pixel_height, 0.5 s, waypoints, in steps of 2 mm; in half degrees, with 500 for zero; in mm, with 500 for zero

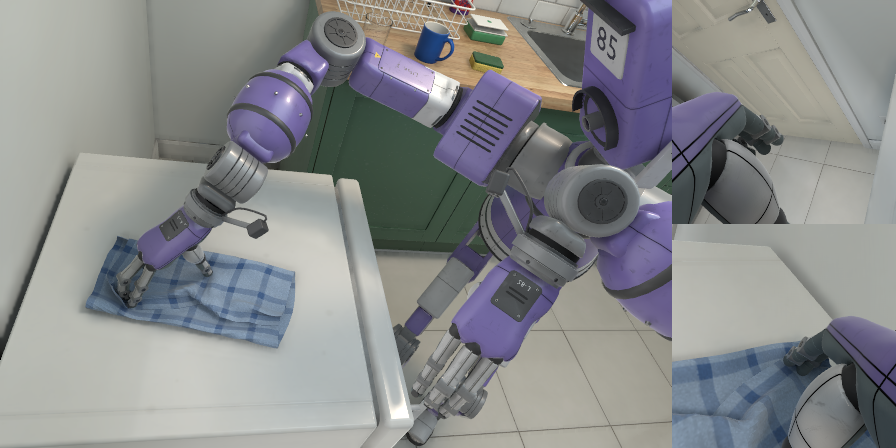R -122 646 434, -1 100 -1, -83 -2 -56, 96, tips 16 -16 122, 24 108 124, 6 108 125, -10 40 66. L 234 441 251, 0 100 0, 61 0 79, 96, tips 15 12 123, 21 -106 124, 4 -106 125, -13 -107 122. Camera 1510, 17 71 69, 97 -23 0

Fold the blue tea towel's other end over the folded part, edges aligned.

R167284431500500500500t499505502i500499501m500497501r500500500 L447353534
